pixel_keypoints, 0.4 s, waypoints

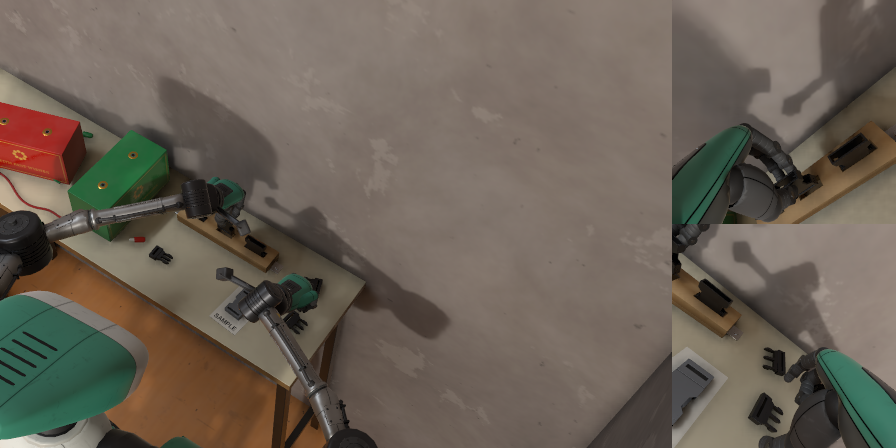R -94 174 1821, -2 57 82, 57 -67 48, 47, tips 15 5 124, 15 89 125, 6 44 74, -10 40 66, -21 39 60. L -235 -13 1912, -19 50 85, -53 67 -51, 7, tips 15 -34 124, 24 -56 126, 6 -57 125, -10 -43 56, -22 -41 51. Camera 2455, 9 -57 -82

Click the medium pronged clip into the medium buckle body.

R458586505444646504467612506t499500500m499500500r500500499l500500499 L395446500388494501393485499t501485495i498510496m500507497r500500500l500500500
